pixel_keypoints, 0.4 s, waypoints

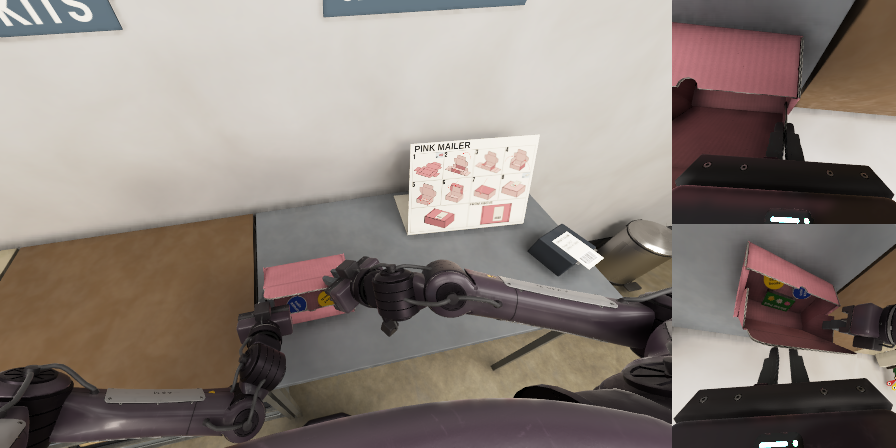R -9 118 623, -50 4 87, -72 54 -44, 14. L -171 182 701, -18 -37 91, -98 16 -13, 3. Base. Head -12 50. Camera 772, 0 -63 -77

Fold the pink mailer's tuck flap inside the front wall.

R526589501501571501490585501 L429670478424619481438614483 B500500500
